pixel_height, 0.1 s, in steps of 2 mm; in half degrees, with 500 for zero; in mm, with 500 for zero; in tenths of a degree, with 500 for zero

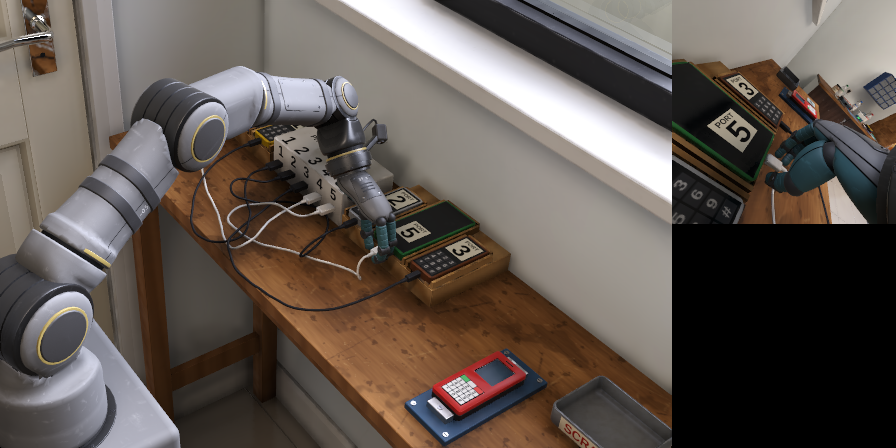R 98 846 1074, 6 100 -4, 48 -7 -87, 20, tips 13 23 105, 18 56 105, 3 55 105. Base. Camera 1689, 3 60 80, 100 -5 0

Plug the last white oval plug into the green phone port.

R375247422500500500494t500505500i500496500m500495500 B500500500
